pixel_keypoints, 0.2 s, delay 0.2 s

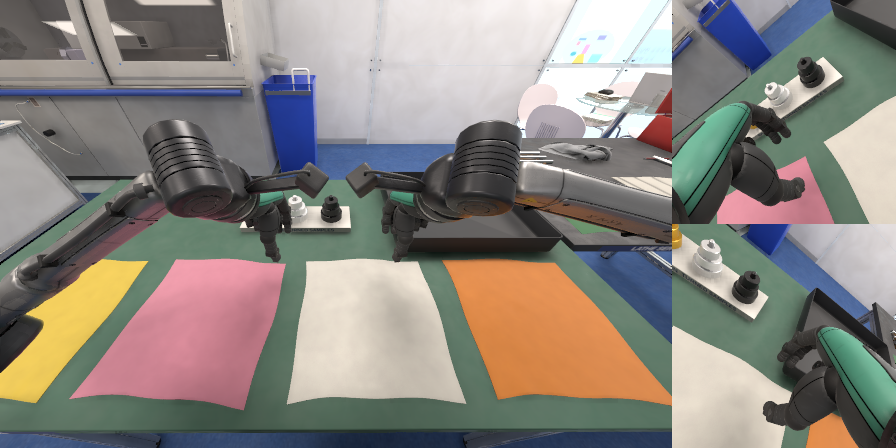R 104 30 402, -5 75 66, 1 -66 75, 52, tips 15 13 124, 24 80 125, 7 80 125, -10 40 66, -22 39 60. L -101 29 399, 5 74 67, 0 67 -74, 52, tips 15 -13 124, 24 -80 125, 6 -80 125, -10 -40 66, -21 -39 60. Base. Head 0 28. Camera 394, 0 -75 -66

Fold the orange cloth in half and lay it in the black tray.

R576436499560544504554505494t500500500i500500500r500501499l500500500 L426435498439548493447501503t500500500i500500500m500500500r500500500l500500500 B478405501 E500500
